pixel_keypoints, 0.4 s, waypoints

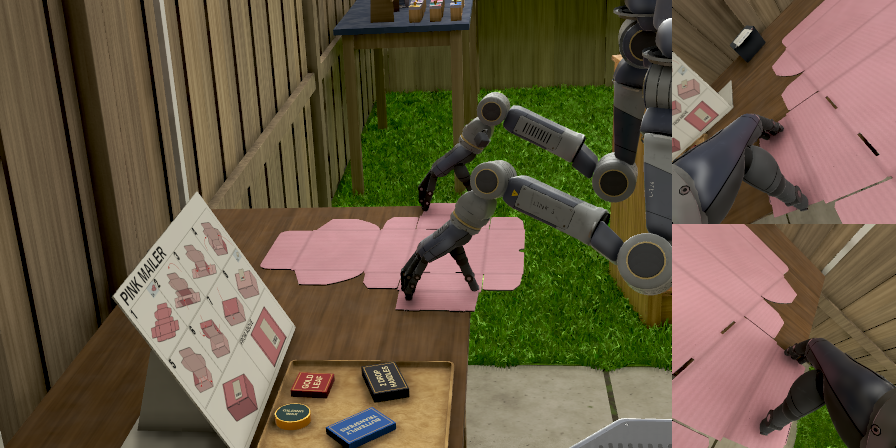R 262 -47 2306, 14 93 35, -98 8 19, 96, tips 15 -12 123, 21 106 124, 4 109 125, -13 107 122, -28 104 102. L 197 118 1883, 14 93 34, 98 -8 -19, 96, tips 15 12 123, 21 -106 124, 5 -108 125, -13 -107 122, -28 -104 102. Base. Camera 1595, -7 -93 -36

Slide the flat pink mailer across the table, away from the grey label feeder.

R606395498638467498587474498t500500500i500500500m501499500 L593508499632593498570600499t500500500i500500500m499500501 B500500500
